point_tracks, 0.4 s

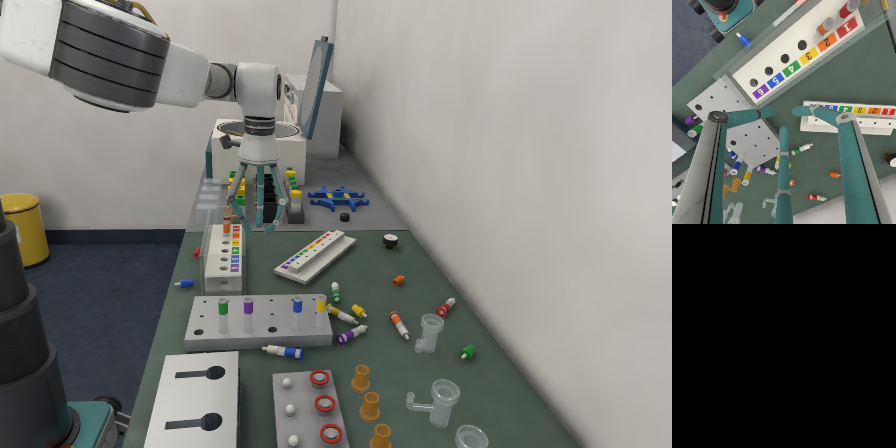R -166 6 933, -8 91 41, 81 -18 56, 30, tips 0 -22 200, 19 11 200, -19 11 200. Base. Camera 541, 8 -91 -40
0: (258.1, 171.9, 0.884)
1: (246.7, 227.7, 0.919)
2: (268.1, 223.5, 0.947)
3: (0.000, -0.022, 0.200)
4: (0.019, 0.011, 0.200)
5: (-0.019, 0.011, 0.200)
base: (0.000, 0.000, 0.000)

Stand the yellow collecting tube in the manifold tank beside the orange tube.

0: (284.0, 184.5, 0.819)
1: (269.8, 239.5, 0.872)
2: (293.8, 243.9, 0.863)
